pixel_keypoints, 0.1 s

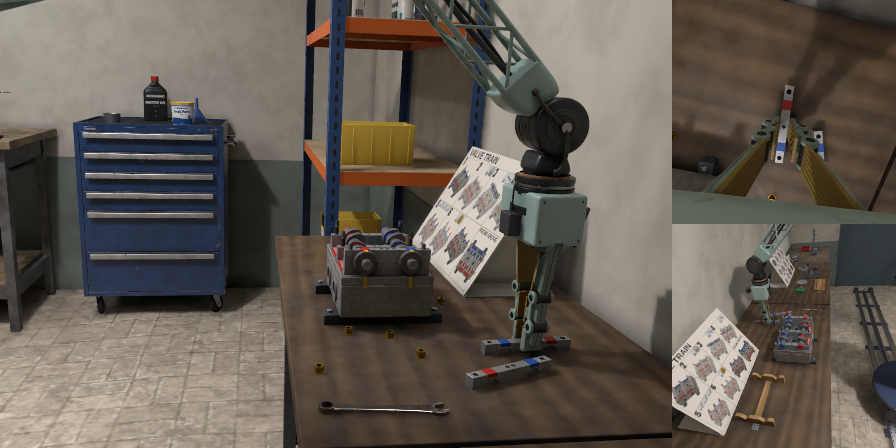R 313 179 1001, -3 97 24, 20 24 -95, 15. Base. Camera 427, 3 -97 -23

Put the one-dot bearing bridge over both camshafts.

R697553499686653492692661506 B500500500
